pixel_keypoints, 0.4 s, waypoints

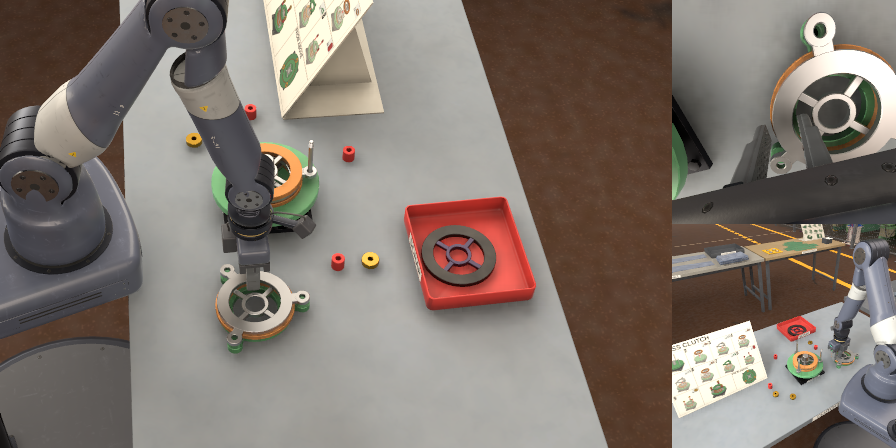R -135 79 1803, -5 64 77, 15 77 -63, 31. Base. Camera 2277, 5 -64 -77

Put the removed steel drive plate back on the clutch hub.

R415501499415564494416579505 B500500500
